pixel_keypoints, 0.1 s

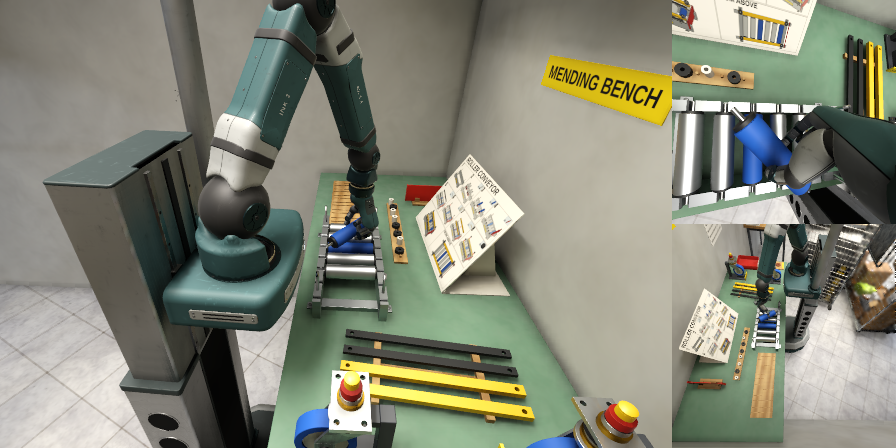R 48 16 963, -45 46 77, 56 81 -16, 20, tips 15 23 124, 15 71 125, 6 45 63. Base. Camera 654, 2 -86 -52

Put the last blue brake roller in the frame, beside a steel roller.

R537488466514512473518523473t502522494i503478493m500500500 B500500500
